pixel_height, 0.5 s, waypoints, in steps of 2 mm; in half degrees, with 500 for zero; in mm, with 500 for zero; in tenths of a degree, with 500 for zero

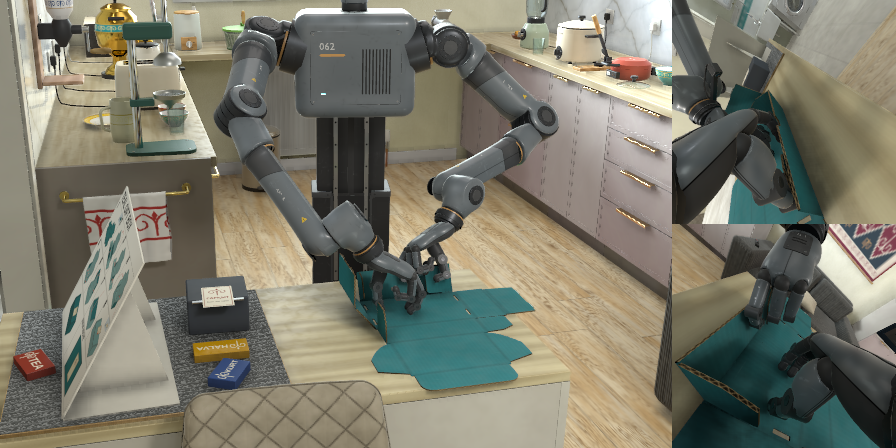R 124 787 1665, 1 100 -5, 99 0 17, 43, tips 17 17 124, 26 77 125, 6 77 124, -13 40 67. L 193 775 1755, 7 92 -38, 95 5 30, 27, tips 17 -16 107, 27 -77 109, 6 -44 75, -13 -40 67. Base. Camera 1686, 0 34 94, 100 0 0

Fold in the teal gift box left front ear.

R394313441500500501503t502503500i501510501m500501500r500500500 L431284457505491504501t501500500i500500500m500500500r500500499 B500500500
